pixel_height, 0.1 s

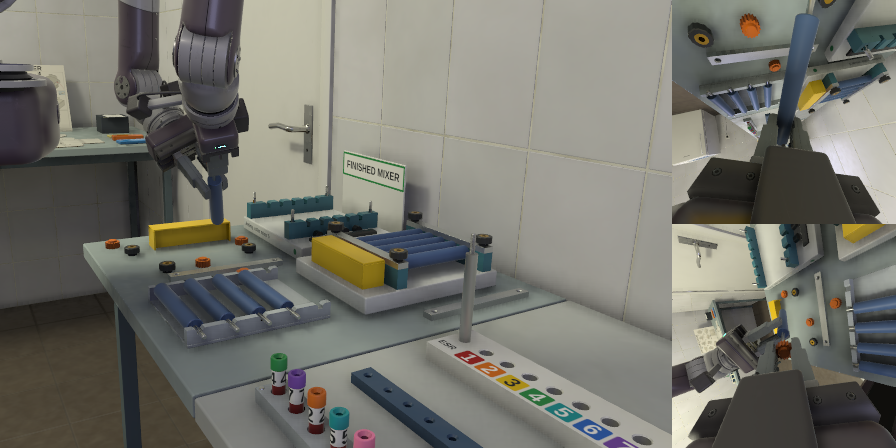R -172 142 894, -12 64 76, 33 74 -58, 22. L -190 195 966, 63 64 -45, 77 -42 48, 21. Base. Camera 339, 1 25 97, 100 -3 0

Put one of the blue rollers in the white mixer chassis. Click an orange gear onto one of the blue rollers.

R213159195500500500479 L212184144500500500480 B500500500
